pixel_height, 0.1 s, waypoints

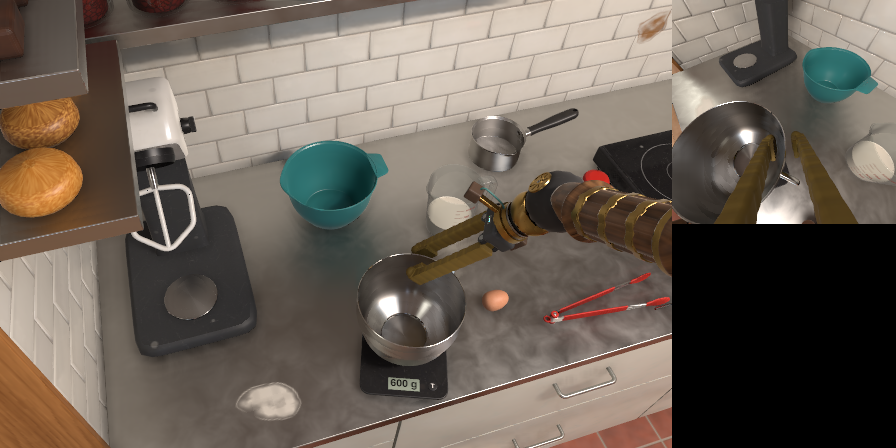R 175 948 651, -54 82 20, 27 -6 96, 30. Camera 1098, 1 79 62, 100 -1 0

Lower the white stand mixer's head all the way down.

R425257170500500500497
